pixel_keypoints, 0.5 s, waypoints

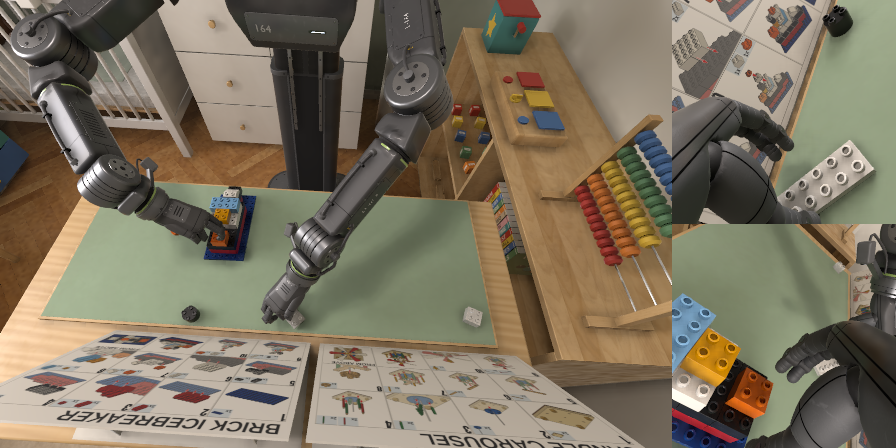R -287 17 670, -2 48 88, 99 16 -6, 56, tips 13 5 104, 20 73 106, 6 73 106, -8 33 53, -18 33 47. L -111 171 651, -3 52 86, 71 -59 38, 50, tips 12 -7 104, 20 -70 105, 6 -71 105, -9 -34 55, -18 -32 50. Base. Camera 700, 3 -51 -86

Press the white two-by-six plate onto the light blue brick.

R316537448329562462360586444t500500500i500500500m499501499r500500501l501500503 L440589500461600502434637498t500501500i500499500m500500500r500500500l500500500 B499500500
